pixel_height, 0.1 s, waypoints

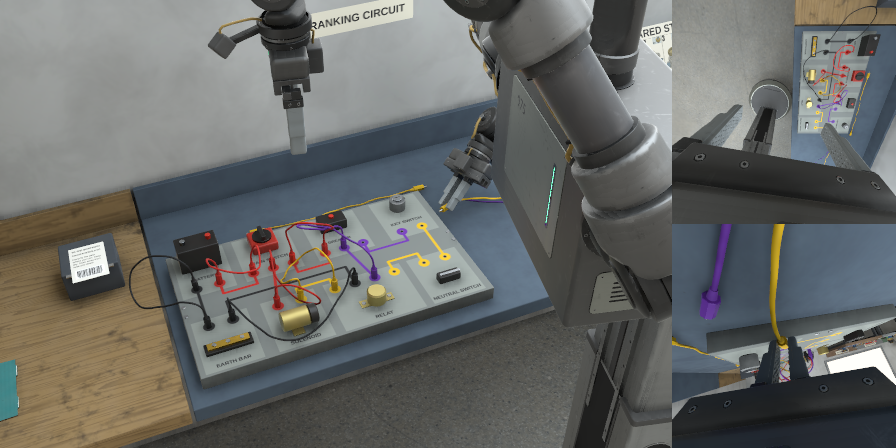R 202 1083 1401, -57 63 -52, 63 -7 -77, 13. L -86 546 904, 0 100 0, -12 0 99, 110. Base. Camera 1135, -3 63 78, 100 5 0

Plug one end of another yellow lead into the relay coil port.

R445186107466518485487 L294121590 B500500500
